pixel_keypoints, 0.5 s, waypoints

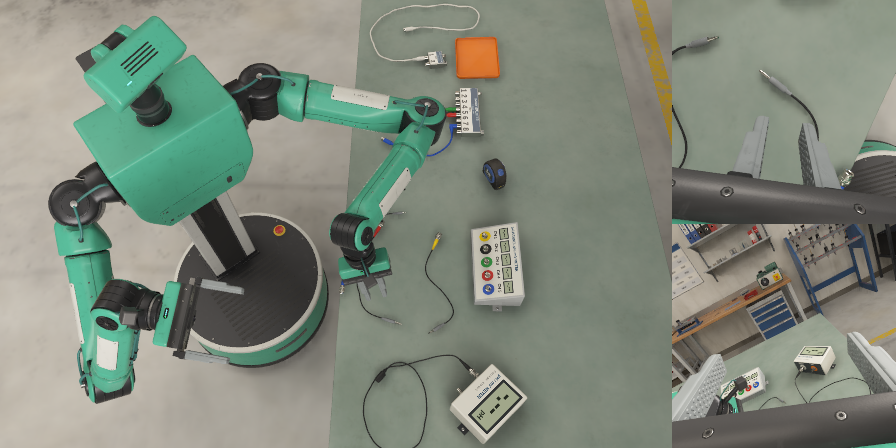R -186 175 975, 98 15 -12, -17 96 -22, 110. L 93 161 1314, 29 69 66, -96 24 17, 28. Camera 1310, -10 -49 -86

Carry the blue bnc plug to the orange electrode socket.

R328631500401593500385704500 L506514547497566544517568546
